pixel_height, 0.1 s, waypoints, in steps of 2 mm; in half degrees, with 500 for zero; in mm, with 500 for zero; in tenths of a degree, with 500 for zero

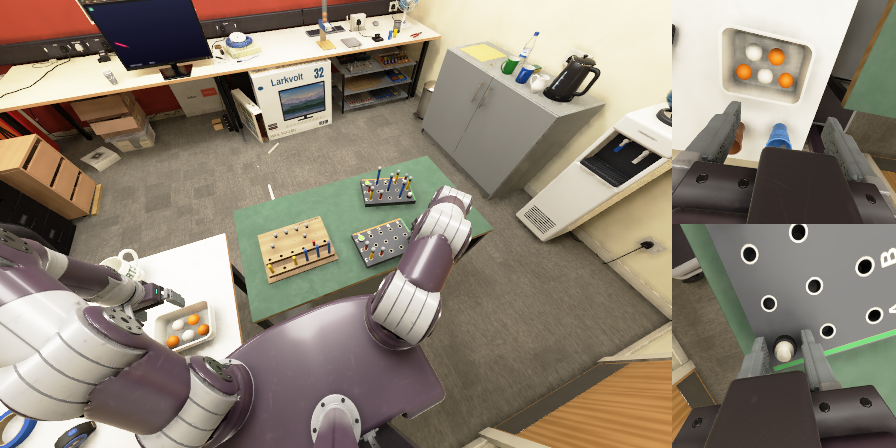R 337 896 500, -22 97 -6, -20 2 98, 39. L -515 709 168, 0 100 0, 92 0 38, 94. Base. Camera 1699, 0 83 55, 100 0 0

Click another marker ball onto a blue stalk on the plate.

R411241402500500500499 L161308495500500500500 B501500500
